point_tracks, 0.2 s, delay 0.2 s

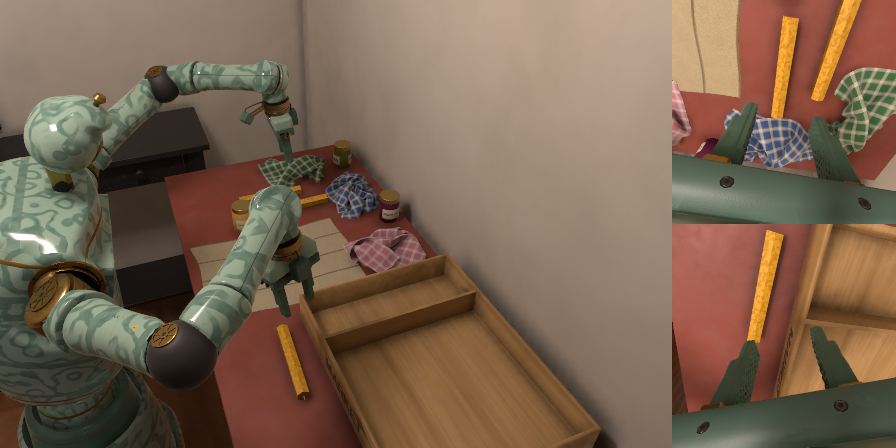R -73 145 1041, 14 81 56, 70 -48 53, 50. L -132 -190 1461, 12 78 61, -31 -56 77, 50. Base. Camera 906, -1 -80 -60
0: (284.0, 250.0, 0.973)
1: (282.2, 310.6, 1.022)
2: (309.5, 290.0, 1.059)
10: (276.5, 110.3, 1.388)
11: (282.0, 145.3, 1.488)
12: (288.4, 157.5, 1.434)
base: (0.000, 0.000, 0.000)

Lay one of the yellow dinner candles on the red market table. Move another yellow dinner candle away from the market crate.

0: (282.4, 270.1, 0.981)
1: (273.2, 326.0, 1.037)
2: (306.3, 311.5, 1.063)
10: (285.3, 123.9, 1.413)
11: (287.1, 158.0, 1.512)
12: (294.5, 170.3, 1.459)
